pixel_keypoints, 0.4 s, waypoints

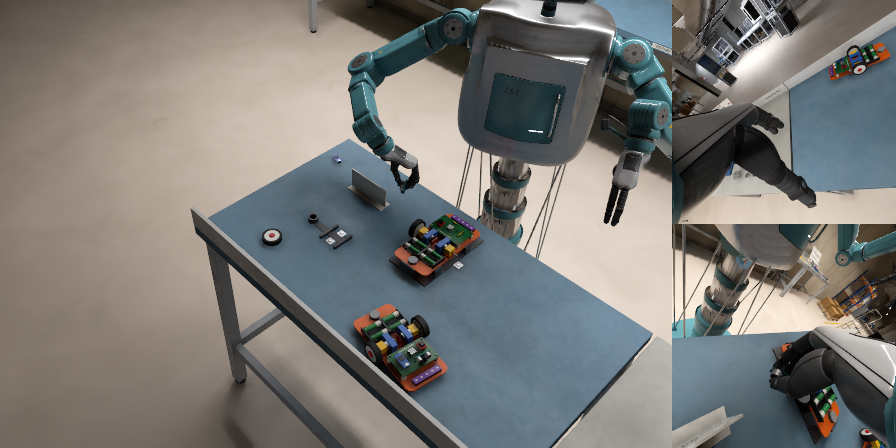R 202 -123 1961, 4 73 68, 97 13 -20, 7, tips 15 36 124, 23 58 126, 5 58 126. L 663 -48 1579, 0 72 69, 39 -64 66, 96, tips 15 12 123, 21 -106 124, 4 -106 125. Base. Camera 1389, 0 -72 -69

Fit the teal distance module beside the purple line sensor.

R582400489577447489582451487t503526489i498487495m500486493 B500500500
